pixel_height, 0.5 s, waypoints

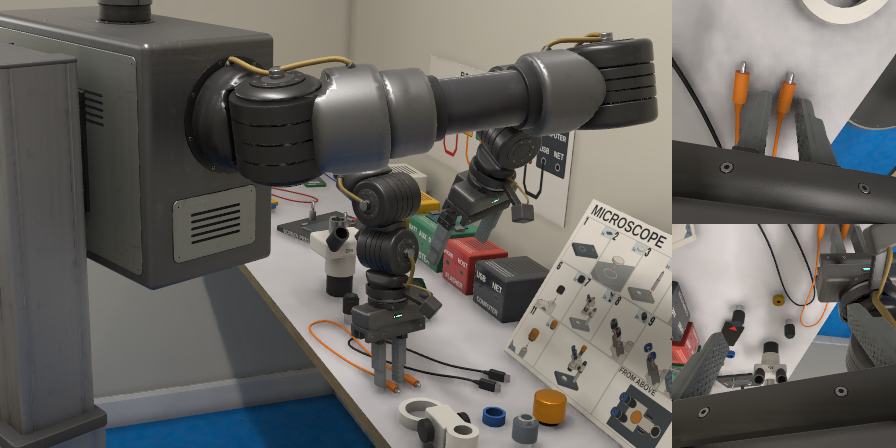R 207 486 1401, -23 91 33, -71 7 -70, 110. L 107 695 1361, 6 99 -9, -84 0 -55, 24. Base. Camera 716, 1 31 95, 100 -3 0

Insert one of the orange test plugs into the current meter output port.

R458244229500500500500 L388378016500500500476
